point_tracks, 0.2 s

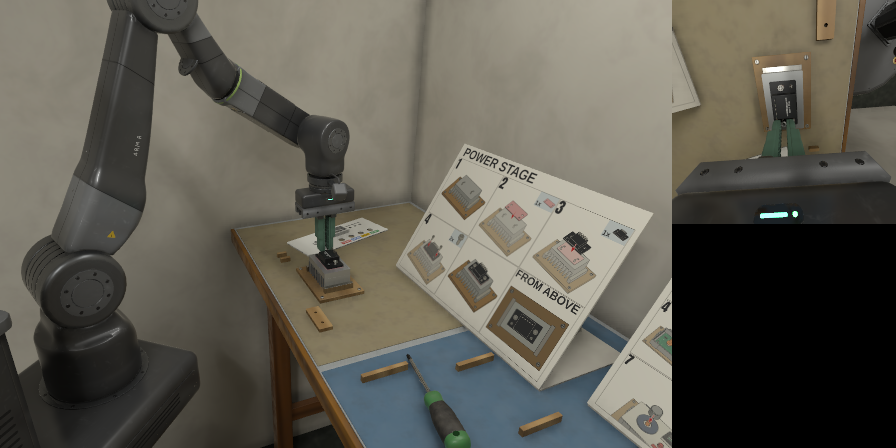R -23 41 1013, -1 92 40, -92 16 -37, 8. Camera 518, 1 -92 -40
0: (323.9, 188.0, 0.966)
1: (330.2, 241.6, 1.019)
2: (318.0, 243.8, 1.008)

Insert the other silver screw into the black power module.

0: (323.9, 190.4, 0.967)
1: (328.5, 244.0, 1.018)
2: (319.6, 245.7, 1.011)
